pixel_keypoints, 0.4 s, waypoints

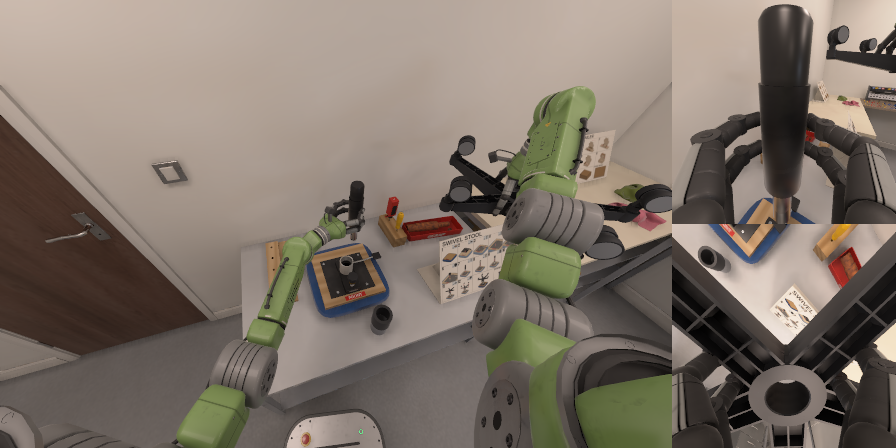R 492 -70 665, 0 70 72, 43 -65 63, 118, tips 17 -64 145, 18 70 144, -18 45 146, -18 -40 146. L 67 -46 779, 70 -50 51, 72 49 -49, 42, tips 19 28 144, 18 -30 146, -18 -29 146, -18 28 145. Base. Camera 1662, 0 -70 -72

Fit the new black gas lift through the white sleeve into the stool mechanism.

R691409495667482503665445489t503562492i495423491m497428458r497568461 L495505497525483502515474493t500454474i501563450m501562449r501439453 B497514513
